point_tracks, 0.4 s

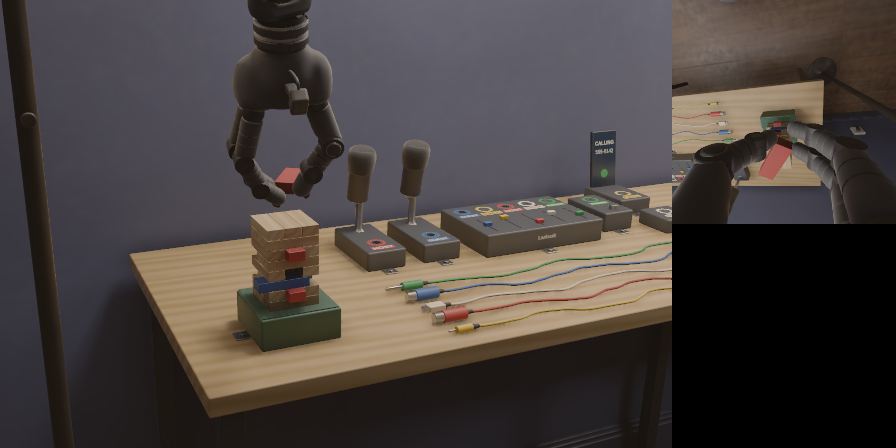R -60 -49 1005, -1 83 55, -97 12 -19, 14, tips 0 -20 177, 15 13 177, -15 20 178. Base. Camera 532, 0 -95 -31
0: (282.0, 90.6, 0.938)
1: (298.8, 180.7, 1.008)
2: (270.9, 183.8, 1.002)
3: (0.000, -0.020, 0.177)
4: (0.015, 0.013, 0.177)
5: (-0.015, 0.020, 0.178)
base: (0.000, 0.000, 0.000)

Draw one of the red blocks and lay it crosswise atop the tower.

0: (234.3, 84.7, 0.956)
1: (256.7, 174.8, 1.021)
2: (240.6, 175.4, 1.023)
3: (0.000, -0.011, 0.173)
4: (0.015, 0.011, 0.176)
5: (-0.015, 0.009, 0.175)
